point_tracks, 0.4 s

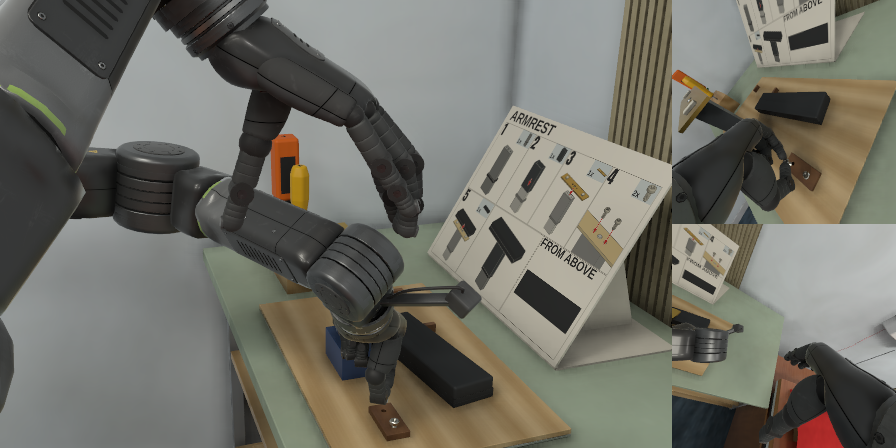R -13 -8 537, -1 94 34, 100 -2 8, 96, tips 15 -12 123, 21 106 124, 4 106 125, -13 107 122, -28 104 102. L 54 195 874, -1 94 34, -21 33 -92, 0, tips 18 -35 106, 19 -55 108, 6 -44 64, -10 -41 57, -21 -41 52. Camera 1236, 0 -94 -34
0: (315.3, 37.1, 0.496)
1: (232.8, 213.6, 0.532)
2: (397.7, 210.1, 0.541)
3: (0.015, -0.012, 0.123)
4: (0.021, 0.106, 0.124)
5: (0.004, 0.106, 0.125)
6: (-0.013, 0.107, 0.122)
7: (-0.028, 0.104, 0.102)
10: (385.1, 298.4, 0.833)
11: (380.7, 398.4, 0.864)
12: (383.5, 389.0, 0.883)
13: (0.018, -0.035, 0.106)
14: (0.019, -0.055, 0.108)
15: (0.006, -0.044, 0.064)
16: (-0.010, -0.041, 0.057)
17: (-0.021, -0.041, 0.052)

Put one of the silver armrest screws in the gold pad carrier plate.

0: (315.8, 37.7, 0.495)
1: (233.3, 214.5, 0.531)
2: (398.4, 210.8, 0.541)
10: (391.0, 262.6, 0.768)
11: (385.9, 372.2, 0.799)
12: (390.5, 362.7, 0.817)
13: (0.018, -0.038, 0.105)
14: (0.019, -0.050, 0.105)
15: (0.006, -0.045, 0.063)
16: (-0.010, -0.042, 0.056)
17: (-0.021, -0.042, 0.051)
